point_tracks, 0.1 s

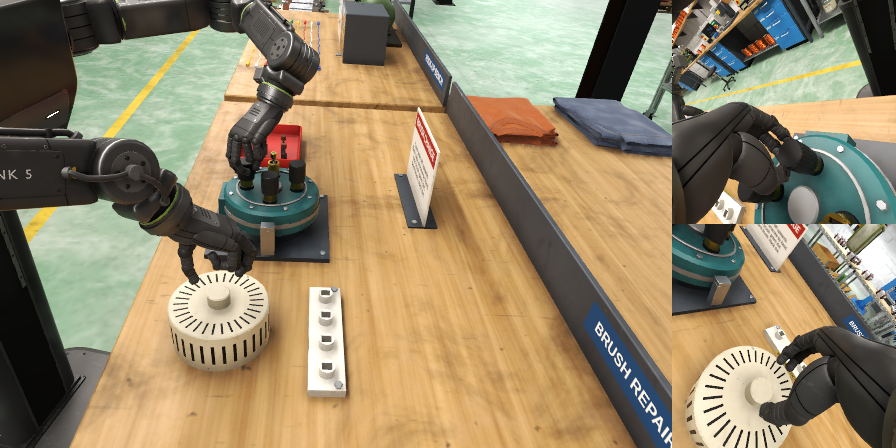R -161 64 664, -7 82 56, 91 -18 38, 46, tips 12 10 104, 20 68 105, 6 69 105, -9 33 56, -18 32 50. L -157 -103 886, -6 83 56, 66 -39 65, 9, tips 3 -31 101, 21 -57 105, 4 -49 104, -8 -36 47, -18 -35 43. Base. Camera 1435, 7 -82 -56
0: (208.9, 194.1, 0.596)
1: (190.2, 276.0, 0.652)
2: (239.1, 265.5, 0.676)
3: (0.012, 0.010, 0.104)
4: (0.020, 0.068, 0.105)
5: (0.006, 0.069, 0.105)
6: (-0.009, 0.033, 0.056)
7: (-0.018, 0.032, 0.050)
10: (244.8, 100.4, 0.819)
11: (253.5, 162.7, 0.895)
12: (241.0, 167.8, 0.877)
13: (0.003, -0.031, 0.101)
14: (0.021, -0.057, 0.105)
15: (0.004, -0.049, 0.104)
16: (-0.008, -0.036, 0.047)
17: (-0.018, -0.035, 0.043)
base: (0.000, 0.000, 0.000)

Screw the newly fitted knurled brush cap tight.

0: (208.6, 192.8, 0.597)
1: (189.9, 274.9, 0.652)
2: (238.8, 264.4, 0.677)
7: (-0.018, 0.032, 0.049)
10: (244.4, 98.3, 0.821)
11: (250.8, 161.2, 0.895)
12: (242.1, 164.6, 0.883)
13: (0.006, -0.035, 0.100)
14: (0.020, -0.052, 0.104)
15: (0.005, -0.047, 0.103)
17: (-0.018, -0.036, 0.043)
base: (0.000, 0.000, 0.001)
